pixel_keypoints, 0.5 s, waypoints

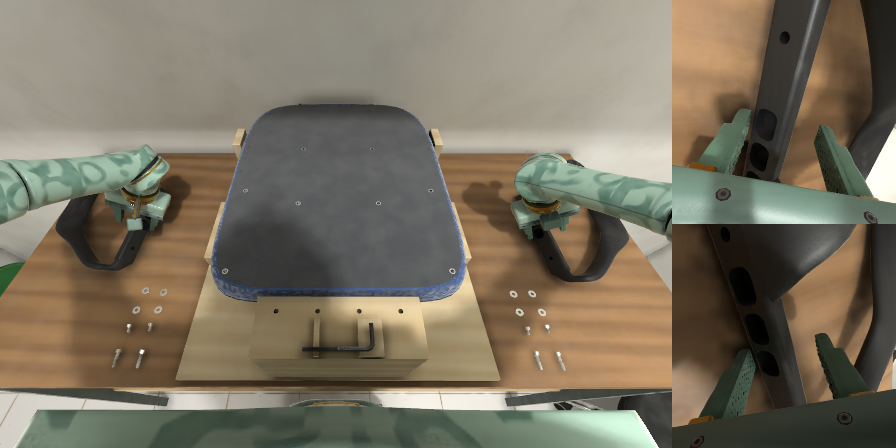R 503 13 669, 55 50 68, 84 -31 -45, 56. L -490 -7 685, -54 49 68, -84 -31 -44, 59. Base. Head 0 54. Camera 1387, 0 -58 -81

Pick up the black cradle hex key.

R719454467688507478729495489 L291443471283486496317495478 B500500500
